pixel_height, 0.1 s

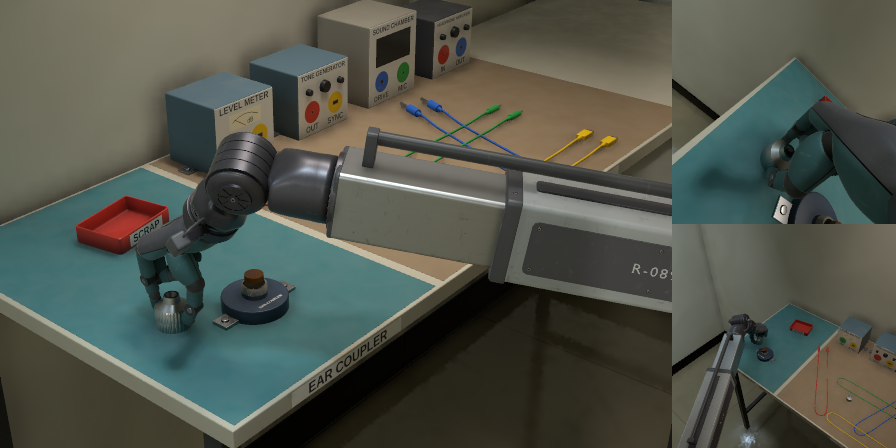R -199 670 1063, 0 100 0, -80 0 60, 17, tips 15 20 122, 15 71 123, 7 33 70, -8 28 64, -17 31 56. Base. Camera 695, 0 47 88, 100 0 0

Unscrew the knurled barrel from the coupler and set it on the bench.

R170306024500501500501t500499500i500501500m500499500r499500500l501500501 B500500500
